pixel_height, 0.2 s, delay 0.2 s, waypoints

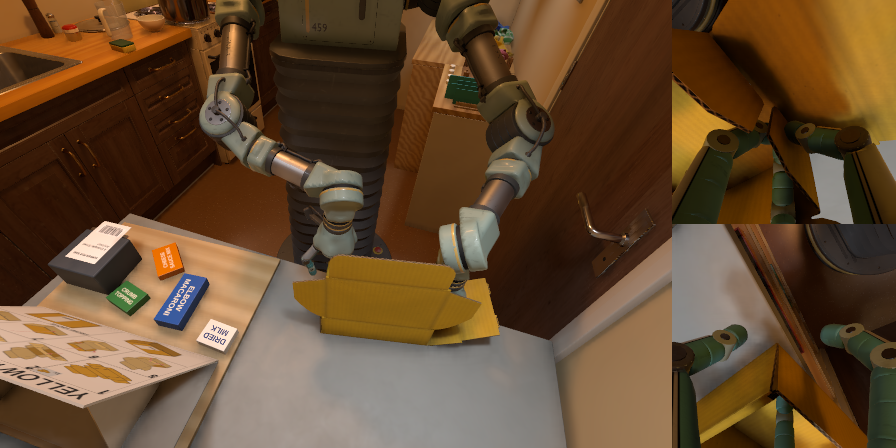R 7 615 450, -6 100 1, 97 5 24, 75, tips 0 -44 147, 39 22 147, -41 25 146. L 211 622 323, -2 100 -2, 98 1 -21, 0, tips 0 9 143, 5 -5 143, -5 -4 142. Base. Camera 649, 2 72 70, 100 -3 0

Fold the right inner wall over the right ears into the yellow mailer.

R328272034505455504480t500509498i490494498m511493499 L425319016502500499512t500484490i479513483m520513483 B500500500
